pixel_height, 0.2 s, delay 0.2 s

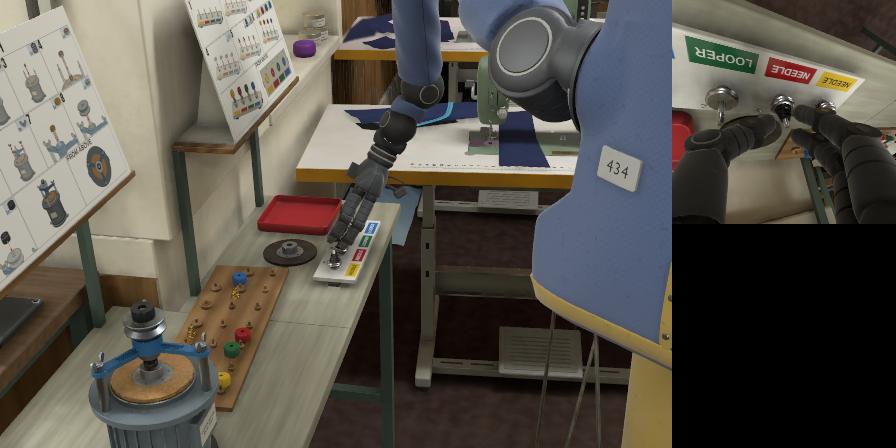R -27 874 1731, -50 83 -23, 8 -23 -97, 18, tips 0 -21 177, 15 20 178, -15 20 178. Base. Camera 936, -2 44 90, 100 4 0

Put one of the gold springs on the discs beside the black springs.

R337222091500500500499t500500500i500500500m500499500 B500500500
